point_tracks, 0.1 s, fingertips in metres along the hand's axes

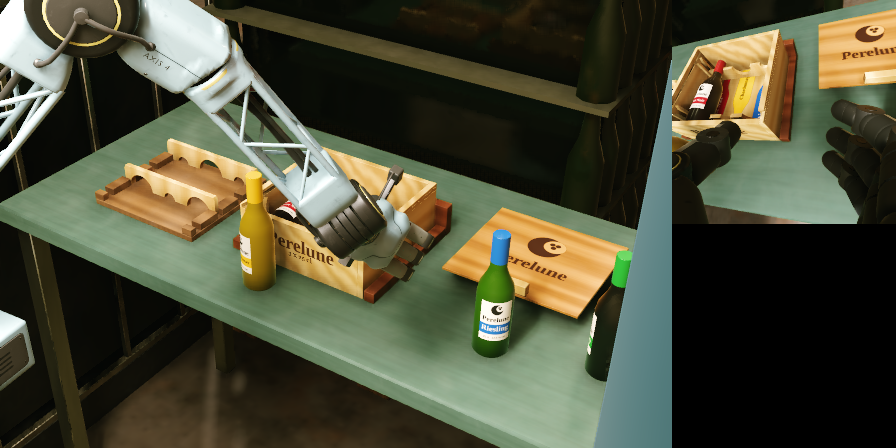R 74 17 1554, 21 9 97, 82 52 -23, 89, tips 0 -57 176, 30 55 178, 0 55 178, -30 55 178. Base. Camera 1943, 0 -84 -54
0: (367.4, 227.7, 1.437)
1: (353.0, 216.5, 1.566)
2: (408.8, 251.3, 1.542)
3 thumb: (0.000, -0.057, 0.176)
4 index: (0.030, 0.055, 0.178)
5 middle: (0.000, 0.055, 0.178)
6 ring: (-0.030, 0.055, 0.178)
base: (0.000, 0.000, 0.000)

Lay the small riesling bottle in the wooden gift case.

0: (371.5, 254.9, 1.432)
1: (367.5, 238.7, 1.562)
2: (423.4, 272.6, 1.526)
6 ring: (-0.030, 0.056, 0.178)
